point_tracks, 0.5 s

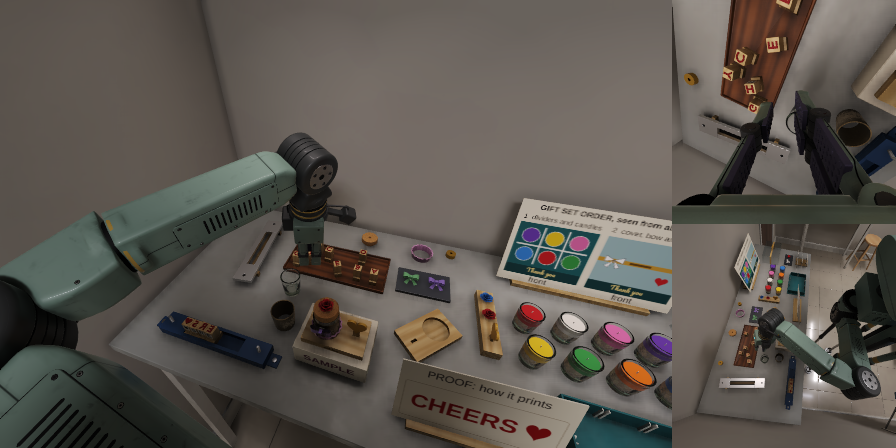R -56 61 601, -6 61 79, 6 80 -60, 24. Base. Camera 539, 0 -78 -62
0: (307.8, 216.4, 0.506)
1: (309.0, 242.5, 0.614)
2: (309.1, 259.9, 0.588)
base: (0.000, 0.000, 0.000)

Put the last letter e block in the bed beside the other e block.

0: (335.7, 209.2, 0.578)
1: (334.1, 244.0, 0.671)
2: (337.1, 257.0, 0.637)
